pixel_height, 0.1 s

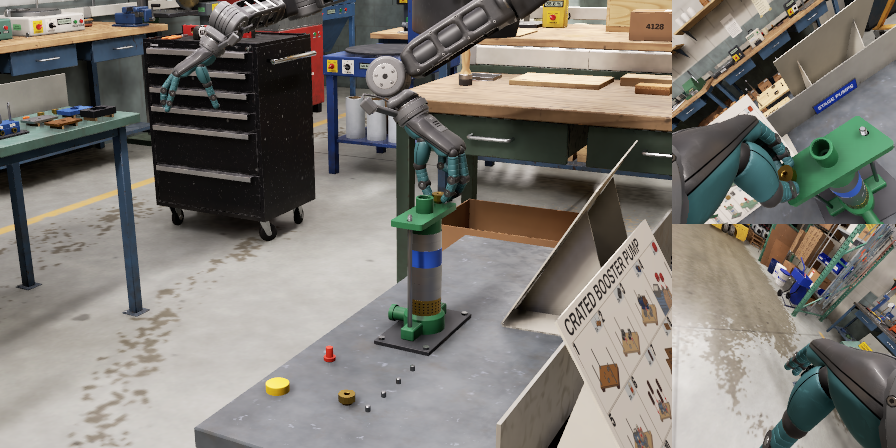R -360 372 2183, 0 100 0, -97 0 -23, 96, tips 15 -12 123, 21 106 124, 4 106 125, -13 107 122. L 171 425 1525, 0 100 0, -87 0 50, 18, tips 17 -29 124, 24 -61 125, 6 -62 126, -10 -42 57. Base. Camera 663, -1 30 95, 100 2 0

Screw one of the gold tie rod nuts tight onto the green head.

R190104291 L438193237500558500485t496486496i499507498m500508497r500500500 B500500500
